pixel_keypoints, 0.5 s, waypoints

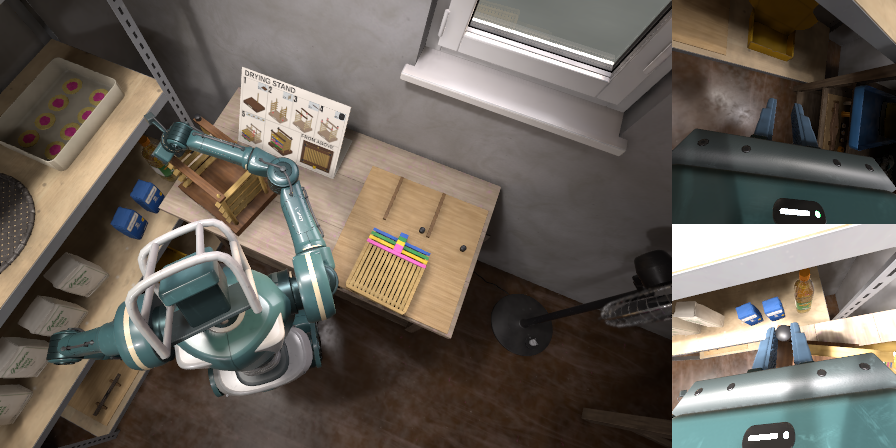R -552 -236 1229, -61 2 79, 39 -86 32, 20. L -625 369 1499, -29 -26 92, 47 -88 -9, 22. Base. Camera 1850, 0 -36 -93

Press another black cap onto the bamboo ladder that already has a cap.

R337379505323400502331379507 L336665500 B500500500
